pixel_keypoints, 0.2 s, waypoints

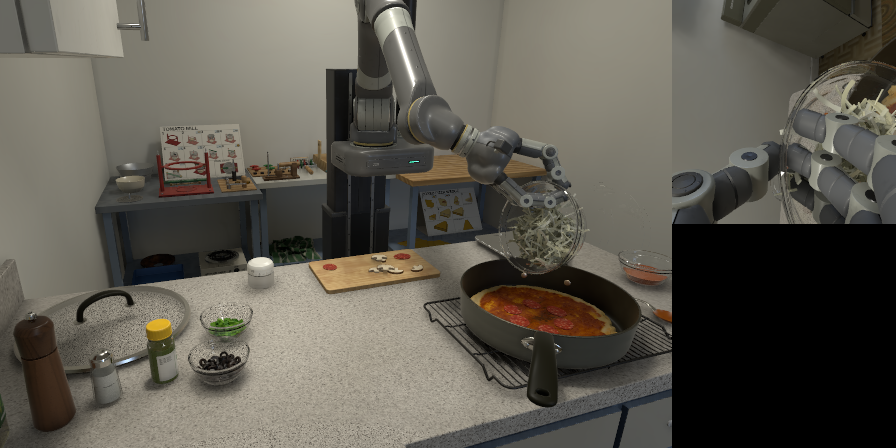R 415 -69 879, 88 47 -8, -46 88 10, 0, tips 0 -11 175, 30 15 176, 0 10 179, -30 16 180. Base. Camera 1415, 0 -94 -33

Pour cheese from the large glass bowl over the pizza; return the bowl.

R661405458724442458718457458t500527484i500489496m500481491r500479491 B500500500
